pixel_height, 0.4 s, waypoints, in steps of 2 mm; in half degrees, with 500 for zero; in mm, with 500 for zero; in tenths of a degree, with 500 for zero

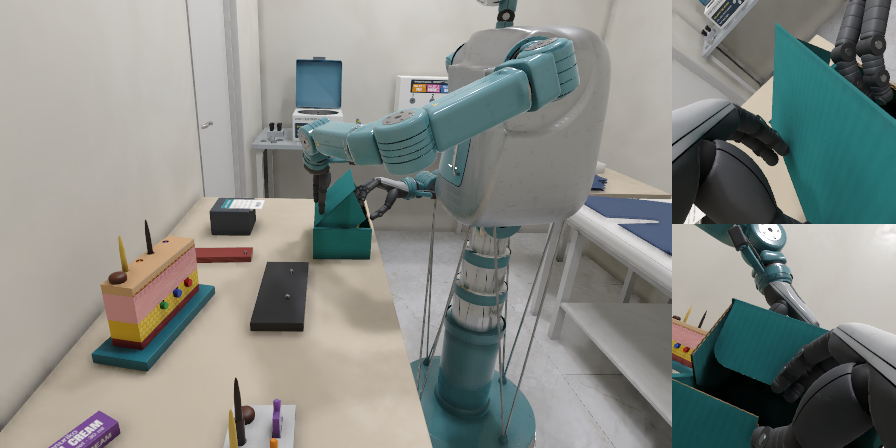R 95 396 1094, -60 61 -51, -71 -71 -2, 36, tips 15 22 124, 21 71 125, 4 74 126. L -30 371 1062, -1 100 0, 8 0 -100, 70, tips 15 -5 124, 20 -89 125, 5 -89 125. Base. Camera 1293, 1 37 93, 100 -3 0

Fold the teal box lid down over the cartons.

R371208448500500500499t500500500i500500500m500501500 L322205458500501499499t500500501i503501500m500500500 B500500500
